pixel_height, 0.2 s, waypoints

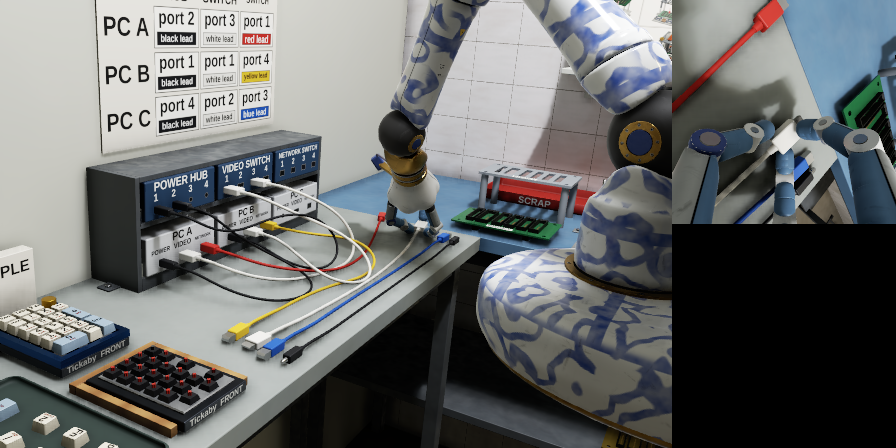R 178 360 1202, 26 77 59, 94 -33 2, 23, tips 0 -19 146, 18 11 145, -16 10 147. Base. Camera 383, 2 29 96, 100 -6 0

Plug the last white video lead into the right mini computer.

R419223025521500491485t500503499i500500500m503497498
